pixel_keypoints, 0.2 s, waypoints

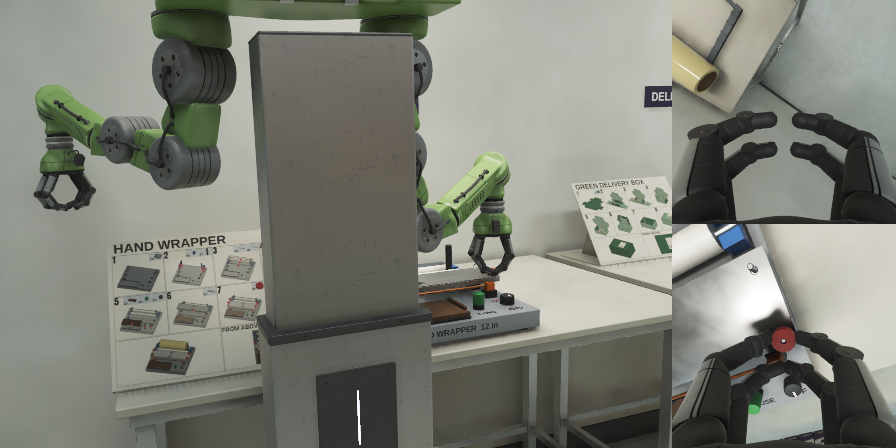R 396 117 1413, 4 99 16, 100 -3 -6, 20, tips 19 -18 146, 18 18 146, -18 5 142, -18 -5 141. L -651 -32 1352, 4 99 15, -61 15 -78, 14, tips 18 15 131, 18 -15 131, -18 -15 130, -18 15 131. Base. Camera 462, -4 -99 -15

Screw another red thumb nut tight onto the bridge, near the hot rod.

R655497499649567499660567499t500506498i500491497m500495498r500505498 L227405500226480500240478500t500500500i500500500m500500500r500500500 B500500500
